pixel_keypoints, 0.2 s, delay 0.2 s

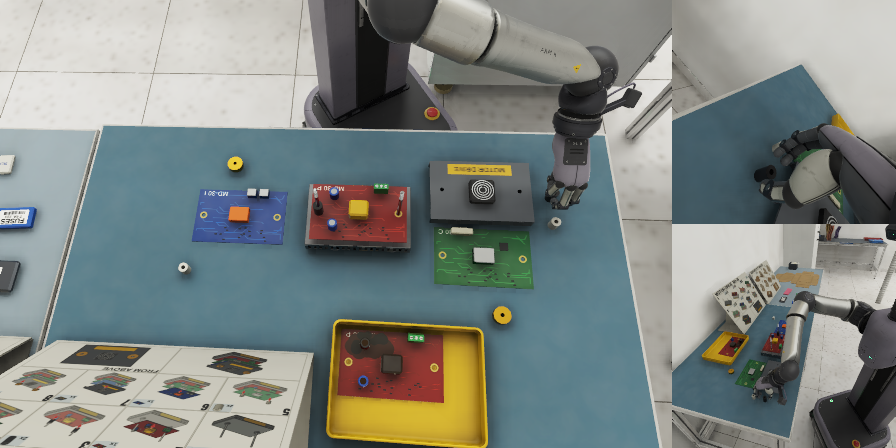R 372 -58 796, 4 36 93, -5 93 -36, 29, tips 13 19 105, 20 60 105, 5 60 105, -9 34 56. Base. Camera 775, -5 -36 -93

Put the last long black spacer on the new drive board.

R747400521714435517717469519t500500500i500499500m500499500r500500500 B500500500
